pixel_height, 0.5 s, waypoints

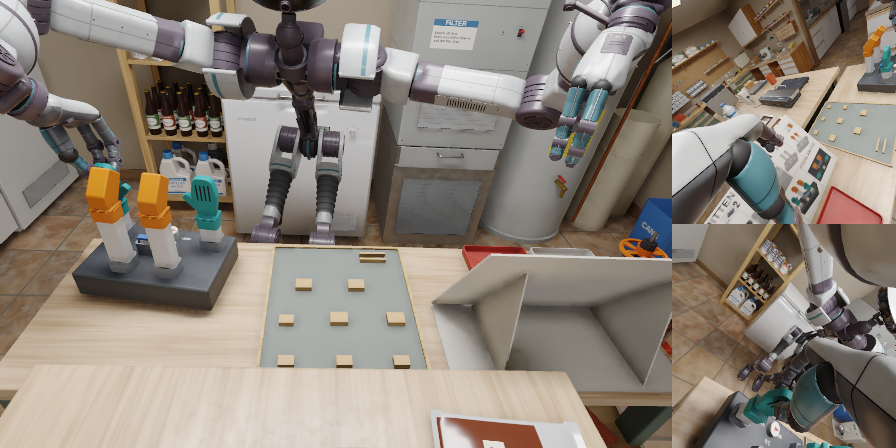R -427 390 672, 26 96 0, 13 -3 99, 11, tips 22 41 153, 34 72 155, 9 72 155. L 404 254 622, 0 100 -1, 52 0 85, 119, tips 22 14 152, 30 -130 154, 6 -130 154. Base. Camera 608, 3 59 81, 100 -5 0

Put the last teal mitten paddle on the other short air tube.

R102172213501499500502t500499500i500501500m500501500 L568136354 B500500500
